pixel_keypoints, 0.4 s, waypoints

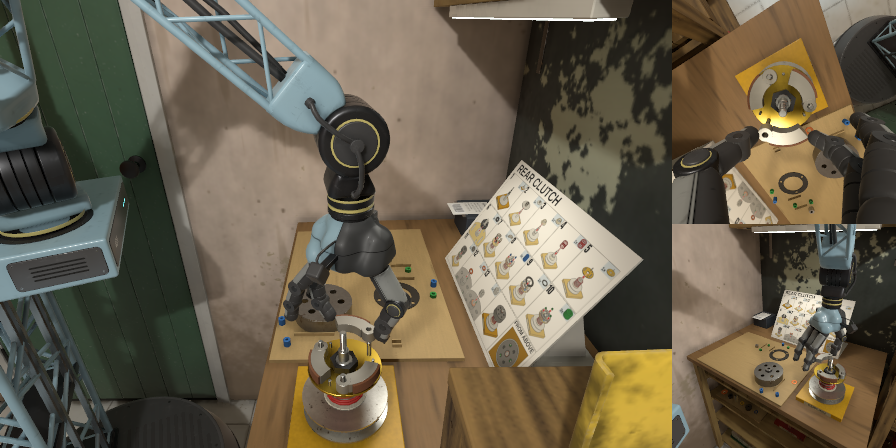R 27 140 600, 4 88 46, -86 -21 47, 65, tips 0 -46 176, 30 94 176, 0 43 178, -30 95 176. Camera 570, -4 -89 -46

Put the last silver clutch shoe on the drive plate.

R515537503538650508497628497t500515498i500500500m500478495r500500500
